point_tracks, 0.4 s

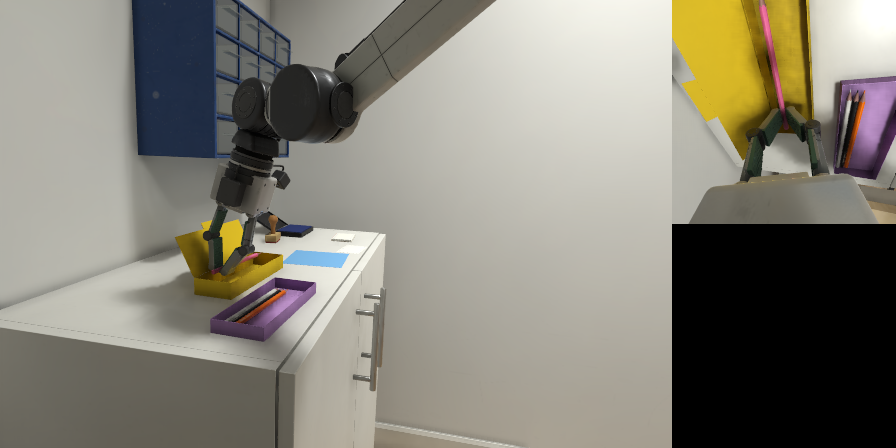R -178 65 669, -31 93 20, 91 35 -22, 7. Camera 219, 4 -99 -17
0: (241.7, 192.3, 0.646)
1: (214.0, 261.5, 0.672)
2: (228.7, 267.9, 0.666)

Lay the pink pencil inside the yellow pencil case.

0: (240.8, 205.0, 0.647)
1: (213.6, 273.8, 0.673)
2: (227.5, 279.9, 0.667)
